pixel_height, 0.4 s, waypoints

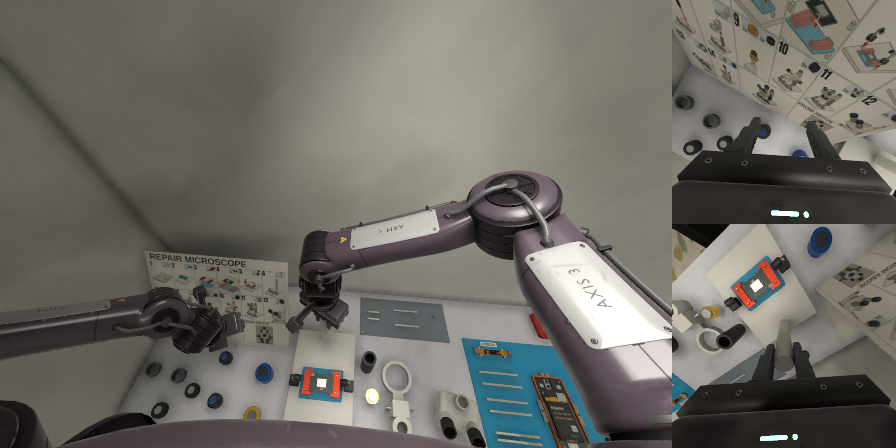R -28 641 242, -1 100 -1, -82 0 57, 25. L -293 684 232, -12 94 32, 94 0 34, 66. Base. Head 5 48. Camera 837, 0 74 67, 100 0 0

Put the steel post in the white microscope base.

R324320188500500500495 L227329154 B500500500
